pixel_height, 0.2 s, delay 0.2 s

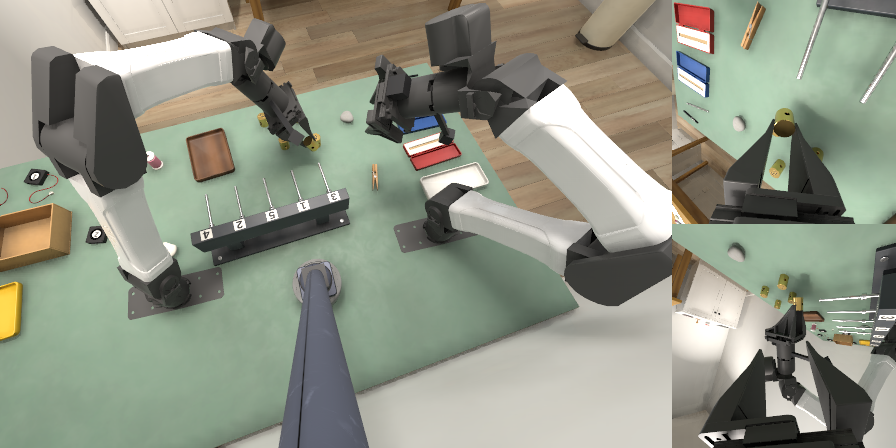R 72 427 390, -75 56 36, -16 38 -91, 55. L -66 539 422, 46 88 11, -81 46 -36, 24. Camera 619, 0 93 37, 100 0 0

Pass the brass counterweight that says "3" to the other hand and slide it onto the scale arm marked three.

R372116192500500500499 L307141080504501501490
